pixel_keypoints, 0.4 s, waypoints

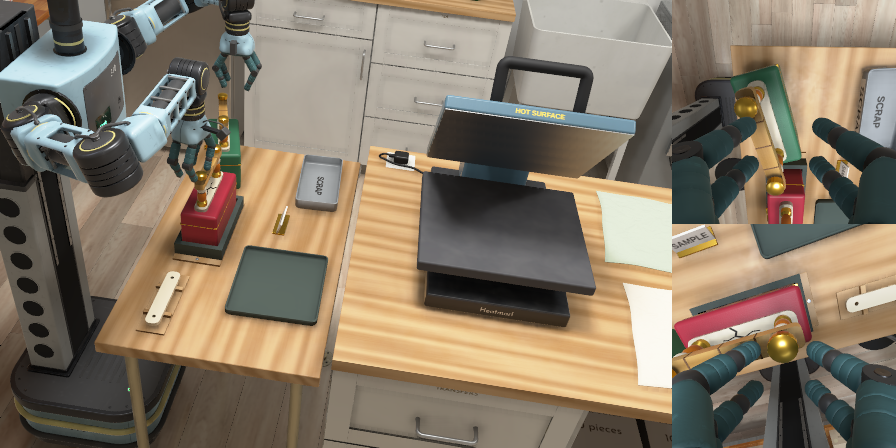R -313 -123 1534, -9 79 61, -40 54 -74, 36, tips 19 -26 131, 19 26 131, -19 26 131, -19 -26 131. L -253 -368 1793, -9 79 61, 99 15 -5, 44, tips 19 30 131, 19 -30 131, -19 -30 131, -19 30 131. Base. Camera 1090, 9 -78 -61

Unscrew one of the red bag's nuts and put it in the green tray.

R362341506377411496351412517t500500500i500500500m500500500r500500500 L401219500414288500388283500t500500500i500500500m500500500r500501500 B500500500
